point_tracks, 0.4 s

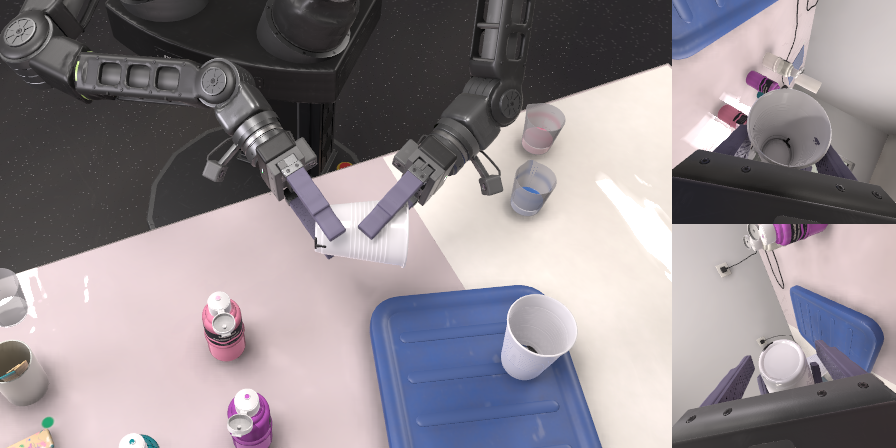R -5 19 954, 56 80 -20, -3 26 96, 95. L 43 15 955, -67 71 -21, 3 -26 -96, 77. Camera 1753, 4 -58 -81
0: (280.7, 165.8, 0.978)
1: (331.9, 226.3, 0.898)
2: (330.0, 247.6, 1.009)
10: (425.9, 170.3, 0.981)
11: (370.2, 224.5, 0.908)
12: (364.8, 242.8, 1.002)

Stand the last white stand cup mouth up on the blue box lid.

0: (264.6, 130.7, 0.991)
1: (313.7, 185.4, 0.904)
2: (313.7, 214.0, 1.029)
10: (432.0, 170.3, 0.971)
11: (371.8, 227.8, 0.909)
12: (377.8, 247.6, 1.000)
